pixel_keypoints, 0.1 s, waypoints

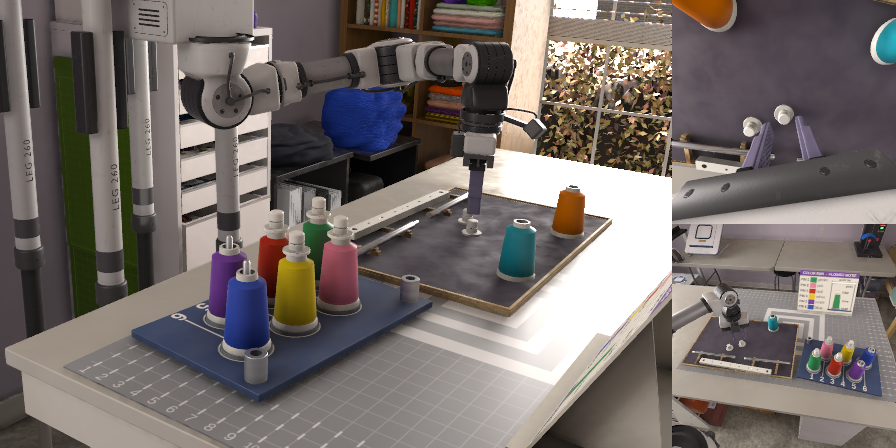R 224 -34 1288, -4 95 32, -18 31 -93, 32. Base. Camera 436, 4 -95 -32

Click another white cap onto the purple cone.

R642373504635474504635487504 B500500500
